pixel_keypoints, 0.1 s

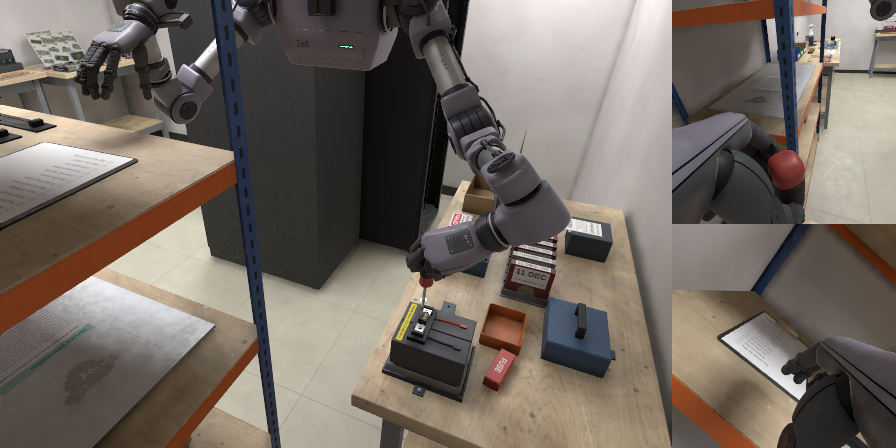R -408 -254 821, -12 95 31, -32 25 -91, 96, tips 15 -12 123, 26 105 124, 5 106 125, -16 106 122, -40 102 103. L 173 70 789, -10 48 87, 99 -6 15, 25, tips 15 -26 124, 22 -66 125, 5 -65 125, -12 -43 56, -28 -40 51. Base. Camera 755, 0 -85 -52

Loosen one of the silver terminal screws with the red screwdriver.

R288204500 L612515505599558503583560506t505462484i498520493m500518492r500500500l500500500 B500500500
